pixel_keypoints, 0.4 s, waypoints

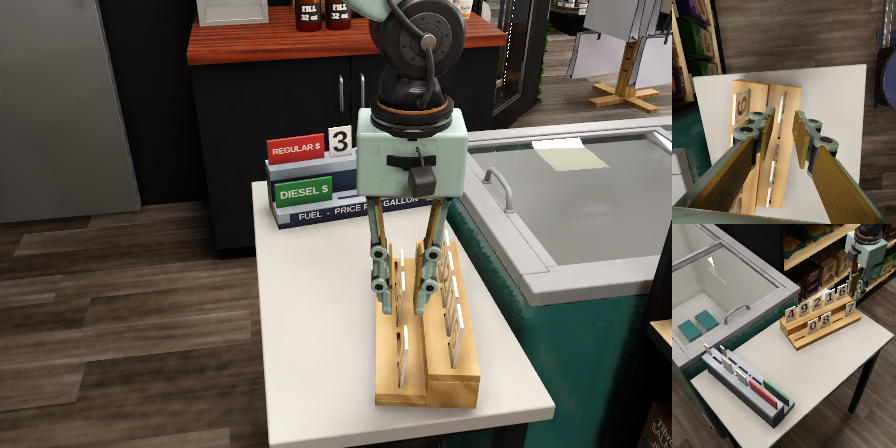R 88 90 804, 2 85 52, -100 -1 7, 28. Camera 668, -2 -85 -52

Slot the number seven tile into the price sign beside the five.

R568552546
